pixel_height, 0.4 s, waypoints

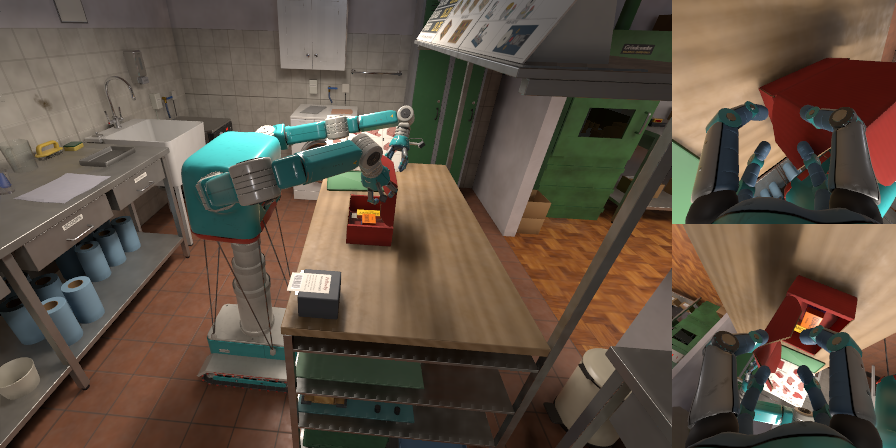R 151 434 911, 33 78 53, -82 -5 57, 50, tips 0 -32 123, 32 0 123, 0 32 123, -32 0 123. L 257 491 1267, -18 85 -49, 46 -37 -81, 50, tips 0 32 123, 32 0 123, 0 -32 123, -32 0 123. Base. Camera 688, 1 52 85, 100 -3 0

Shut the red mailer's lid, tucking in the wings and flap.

R394202217499494532501t500499500i500500500m500500500r500500500 L394166196500500500501t500501500i501500500m500499499r499500499 B500500500
